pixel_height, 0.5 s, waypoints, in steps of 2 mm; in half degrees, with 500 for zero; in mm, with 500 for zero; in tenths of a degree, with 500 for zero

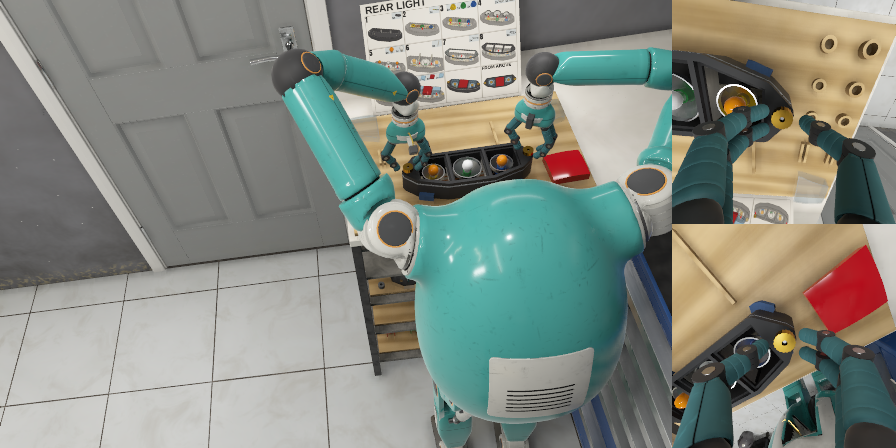R 328 1122 1050, -1 100 0, 88 1 -48, 33, tips 0 -25 145, 12 24 147, -12 25 147. L 34 1121 1029, -1 100 -2, -99 -1 -13, 33, tips 0 26 145, 12 -24 146, -12 -24 146. Base. Camera 2099, -10 79 61, 99 12 0

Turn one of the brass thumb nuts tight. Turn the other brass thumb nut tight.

R527148485500500500484t500510500i500495500m500490500 L406165486500500500484t500490500i500510500m500505500 B500500500
